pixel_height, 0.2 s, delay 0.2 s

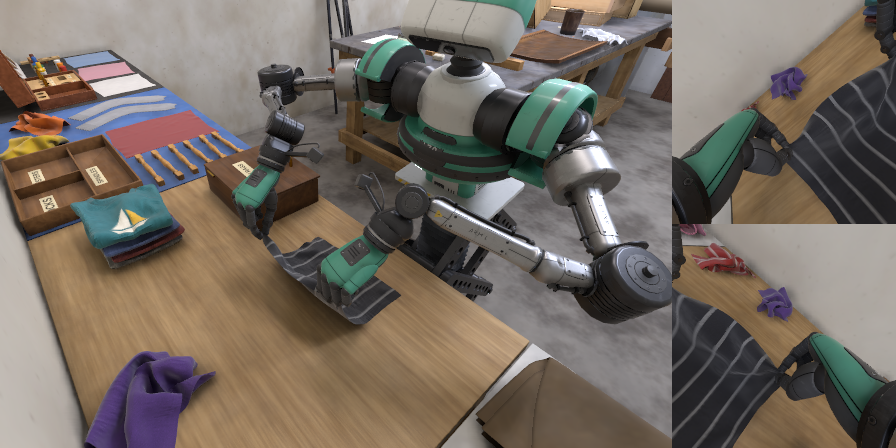R -155 517 612, 2 100 -9, -64 -6 -76, 0, tips 16 41 123, 17 55 124, 6 45 63, -10 43 56, -22 42 51. L 0 519 437, -10 99 3, 86 7 51, 0, tips 16 -43 122, 17 -55 123, 7 -45 63, -10 -43 56, -22 -42 51. Base. Camera 641, 0 63 78, 100 0 0

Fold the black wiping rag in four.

R241214188495500506500t506538476i508462475m500500500r500500500l500500500 L318280187494500506500t505464477i508536476m500501501r500500500l500500500 B500500500
